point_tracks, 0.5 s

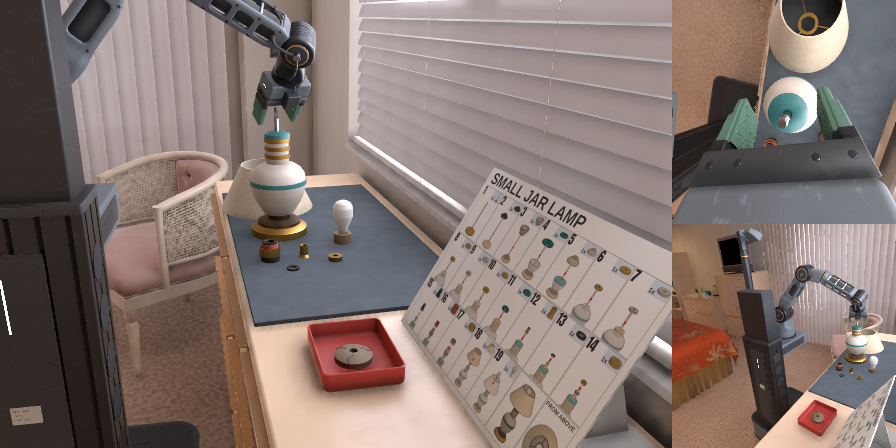R -136 -245 1344, -32 60 73, 84 -18 51, 71. Base. Camera 498, 0 -94 -33
0: (288.4, 70.8, 1.256)
1: (255.5, 114.7, 1.321)
2: (292.0, 111.3, 1.367)
base: (0.000, 0.000, 0.000)

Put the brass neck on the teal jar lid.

0: (288.9, 47.3, 1.234)
1: (263.9, 92.8, 1.309)
2: (284.5, 91.1, 1.335)
